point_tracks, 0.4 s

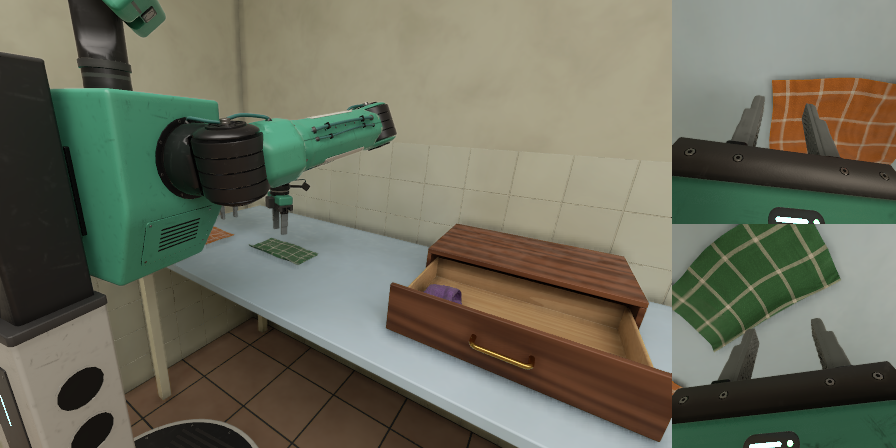R -193 14 1081, -4 95 30, 53 28 -80, 57. L -430 -36 1262, -3 95 30, -71 19 -68, 42. Base. Camera 462, 4 -95 -31
0: (278.7, 192.9, 1.045)
1: (274.9, 224.0, 1.112)
2: (283.6, 230.4, 1.051)
10: (226.1, 184.5, 1.225)
11: (220.9, 215.3, 1.241)
12: (235.3, 212.7, 1.282)
base: (0.000, 0.000, 0.000)

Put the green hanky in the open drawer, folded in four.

0: (276.7, 188.8, 1.078)
1: (269.7, 219.8, 1.136)
2: (285.1, 224.3, 1.093)
10: (223.5, 182.7, 1.269)
11: (218.3, 212.4, 1.287)
12: (232.9, 210.2, 1.324)
